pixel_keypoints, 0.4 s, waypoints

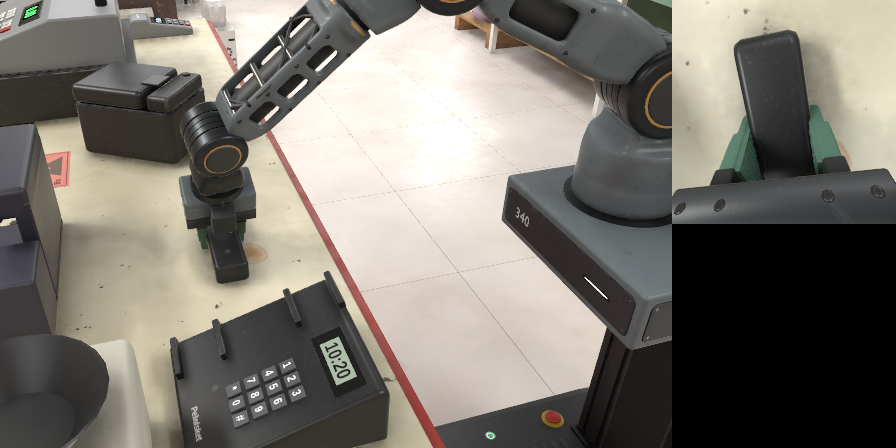R -169 11 958, -10 61 79, 95 -17 25, 40. Camera 1397, 0 -84 -54

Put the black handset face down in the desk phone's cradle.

R380398473365490475399480475
